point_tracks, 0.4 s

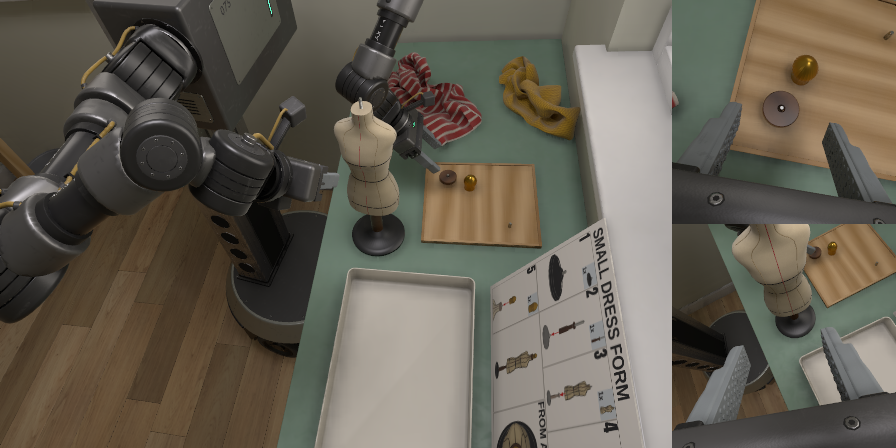R -37 -74 732, 38 -9 92, 90 27 -34, 59. L 230 -159 1152, 71 48 51, -15 81 -56, 67. Camera 1745, -14 -58 -80
0: (270.2, 172.9, 0.622)
1: (287.3, 167.2, 0.746)
2: (334.2, 179.8, 0.719)
10: (400.3, 124.8, 1.090)
11: (432.8, 168.7, 1.127)
12: (434.1, 141.3, 1.176)

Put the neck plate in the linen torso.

0: (270.5, 172.6, 0.622)
1: (287.5, 167.0, 0.746)
2: (334.7, 179.7, 0.719)
10: (406.1, 131.8, 1.103)
11: (437.7, 174.6, 1.141)
12: (438.8, 148.0, 1.188)
